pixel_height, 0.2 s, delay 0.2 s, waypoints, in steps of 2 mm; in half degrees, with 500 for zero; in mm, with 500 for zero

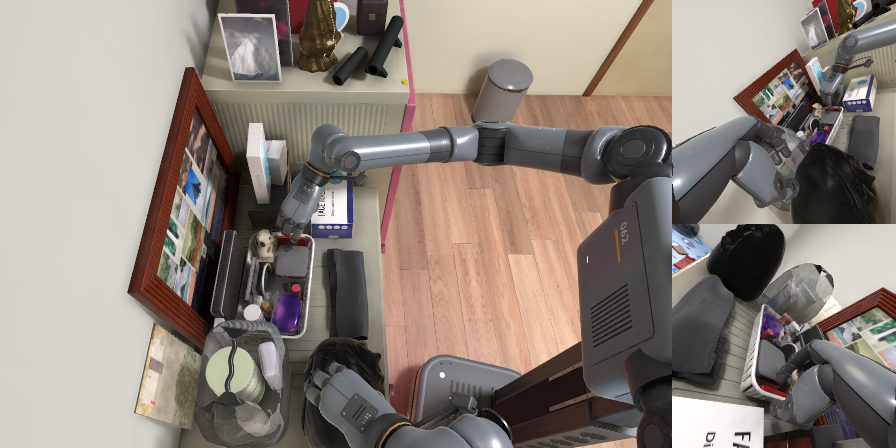R -78 883 508, -25 97 -3, -43 -14 -89, 11, tips 17 27 123, 25 66 125, 6 44 75, -13 40 67. L 27 698 124, -7 98 19, 78 18 -61, 30, tips 17 -24 123, 26 -70 125, 6 -70 125, -15 -70 121. Camera 2058, 1 86 51, 100 -2 0

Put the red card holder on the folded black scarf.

R295232582500500500499t500499500i501500500m500500499r500500499 L346391680500498500500t500500500i500501500r500500500
